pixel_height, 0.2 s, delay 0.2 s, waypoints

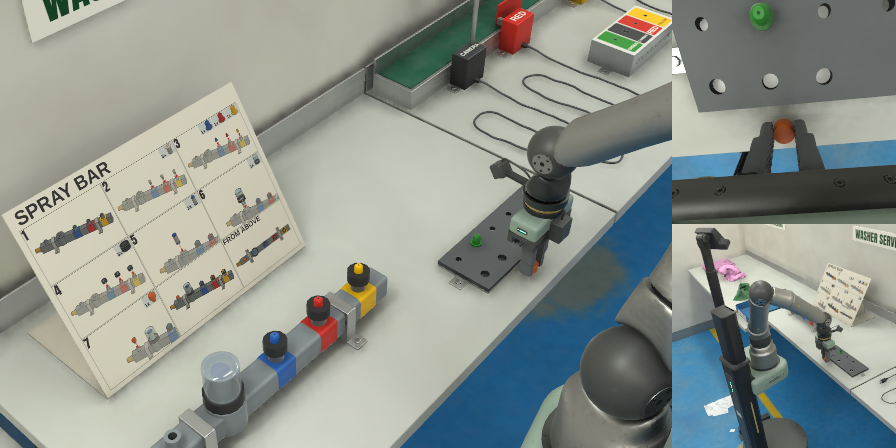R 319 1021 1052, 0 100 0, 66 0 75, 21. Base. Camera 1047, 0 67 75, 100 0 0

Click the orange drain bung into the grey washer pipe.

R530257039499502500491
